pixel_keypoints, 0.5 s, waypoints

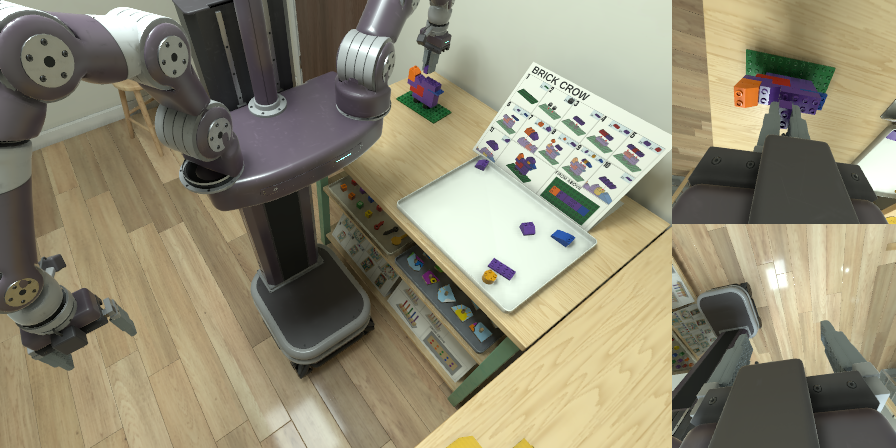R -407 204 642, 2 60 80, -83 45 -32, 94. L 320 -539 1288, 2 60 80, 63 62 -47, 15. Base. Camera 866, -2 -60 -80

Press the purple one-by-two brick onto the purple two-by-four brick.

R221634500 L597222513593276515589271509 B500500499
